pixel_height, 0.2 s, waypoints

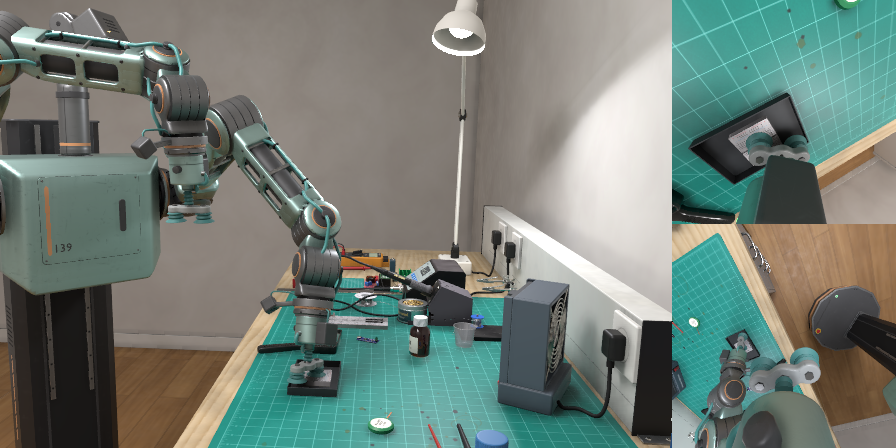R -228 150 937, 4 100 2, -97 3 23, 40. L -43 416 944, -7 94 -34, -64 -31 -71, 0. Camera 427, 0 16 99, 100 -2 0

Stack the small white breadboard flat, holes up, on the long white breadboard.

R189221277 L308380013500485500500
